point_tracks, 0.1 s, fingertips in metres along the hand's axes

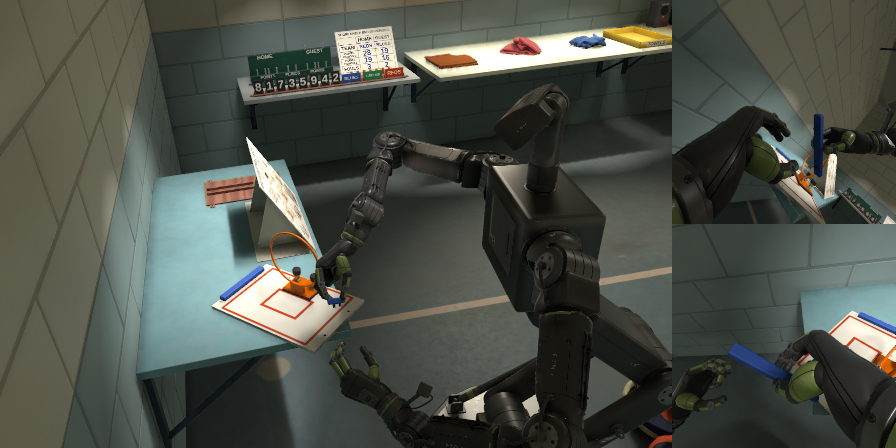R -2 174 1379, 12 98 -17, -98 14 13, 15, tips 14 30 124, 23 60 126, 6 60 125, -10 43 56, -22 42 51. L 38 285 1293, -19 -60 78, 92 17 36, 39, tips 15 -20 124, 24 -74 125, 7 -74 125, -10 -41 66, -21 -39 59. Base. Camera 1724, -6 -86 -51
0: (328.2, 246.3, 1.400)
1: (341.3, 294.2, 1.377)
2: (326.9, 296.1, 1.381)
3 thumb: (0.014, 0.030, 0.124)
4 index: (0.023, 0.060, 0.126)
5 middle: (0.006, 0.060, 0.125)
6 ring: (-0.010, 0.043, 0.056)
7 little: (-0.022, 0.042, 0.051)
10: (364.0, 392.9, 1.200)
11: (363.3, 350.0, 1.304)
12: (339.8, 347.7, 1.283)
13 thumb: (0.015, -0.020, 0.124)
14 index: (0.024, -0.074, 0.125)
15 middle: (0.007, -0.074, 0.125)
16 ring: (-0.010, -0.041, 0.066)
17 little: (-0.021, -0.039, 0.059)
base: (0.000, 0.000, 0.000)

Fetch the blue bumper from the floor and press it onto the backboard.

0: (329.7, 247.1, 1.406)
1: (337.9, 295.6, 1.398)
2: (329.7, 296.1, 1.402)
3 thumb: (0.018, 0.054, 0.115)
4 index: (0.021, 0.045, 0.121)
5 middle: (0.005, 0.050, 0.120)
6 ring: (-0.011, 0.043, 0.056)
10: (366.7, 398.1, 1.210)
11: (364.8, 360.5, 1.321)
12: (342.8, 355.7, 1.299)
16 ring: (-0.010, -0.041, 0.065)
